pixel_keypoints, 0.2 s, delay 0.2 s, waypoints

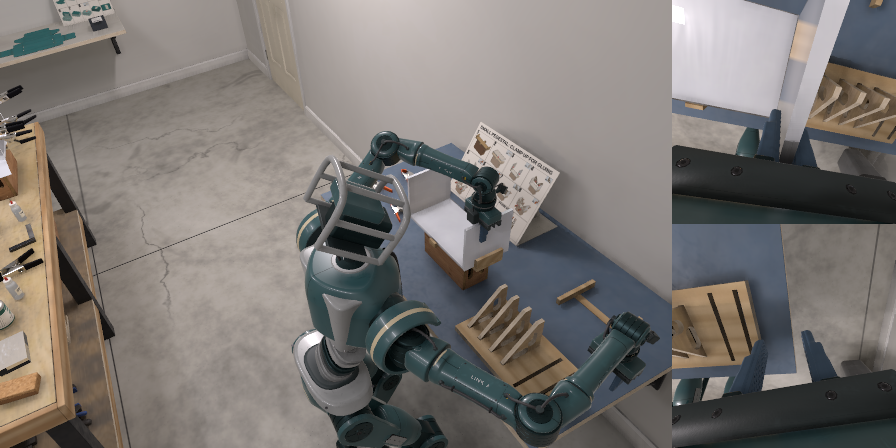R 659 377 1296, 9 71 70, 54 56 -63, 40. L 435 37 1590, 12 75 65, 44 55 -71, 9. Base. Camera 2163, -12 -75 -65

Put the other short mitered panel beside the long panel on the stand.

R780688500 L645473502649526496636511507 B501500500
